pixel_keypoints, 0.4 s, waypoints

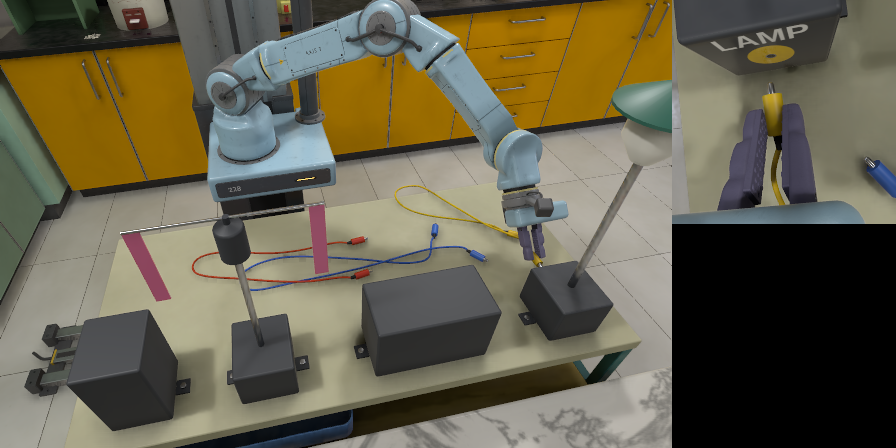R 364 54 777, 18 98 0, -97 18 -15, 12. Base. Camera 631, -3 -73 -68

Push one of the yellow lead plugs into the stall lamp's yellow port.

R683456497698548495689551498
